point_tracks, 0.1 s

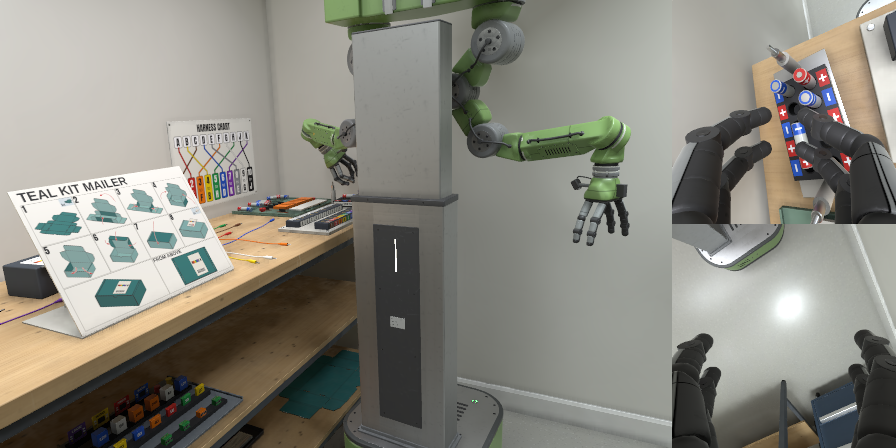R 682 27 1242, 5 97 22, 87 -15 47, 126, tips 18 -74 147, 18 74 147, -18 74 147, -18 -74 147. L 65 -185 1966, 64 73 25, -52 65 -55, 23, tips 19 20 146, 18 -20 146, -18 -20 146, -18 19 146. Base. Camera 370, -5 -97 -22
0: (603.6, 187.2, 1.216)
1: (582.5, 238.2, 1.207)
2: (617.1, 229.0, 1.277)
3: (0.018, -0.074, 0.147)
4: (0.018, 0.074, 0.147)
5: (-0.018, 0.074, 0.147)
6: (-0.018, -0.074, 0.147)
10: (332.0, 154.9, 1.936)
11: (348.2, 180.6, 1.954)
12: (353.5, 174.3, 1.978)
13: (0.019, 0.020, 0.146)
14: (0.018, -0.020, 0.146)
15: (-0.018, -0.020, 0.146)
16: (-0.018, 0.019, 0.146)
base: (0.000, 0.000, 0.000)

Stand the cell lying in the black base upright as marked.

0: (603.6, 187.3, 1.216)
1: (582.6, 238.3, 1.207)
2: (617.1, 229.1, 1.276)
10: (332.6, 153.2, 1.948)
11: (346.8, 179.8, 1.968)
12: (354.1, 173.3, 1.980)
14: (0.018, -0.019, 0.146)
15: (-0.018, -0.019, 0.146)
16: (-0.018, 0.019, 0.147)
base: (0.000, 0.000, 0.001)
